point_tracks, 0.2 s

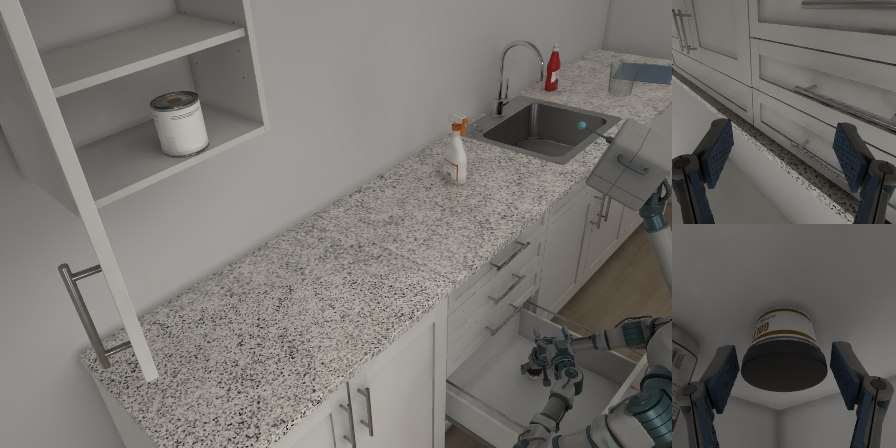R 783 579 2291, 6 56 83, -99 12 0, 74. L 713 354 1928, 2 -56 83, -100 7 6, 80. Base. Camera 1842, -9 -83 -55
0: (539.6, 358.0, 2.192)
1: (544.5, 367.7, 2.292)
2: (520.9, 370.5, 2.291)
10: (560.0, 356.2, 1.829)
11: (533.7, 330.1, 1.932)
12: (564.2, 328.4, 1.925)
base: (0.000, 0.000, 0.000)

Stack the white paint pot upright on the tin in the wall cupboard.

0: (539.7, 357.8, 2.192)
1: (541.8, 367.9, 2.291)
2: (523.8, 370.0, 2.291)
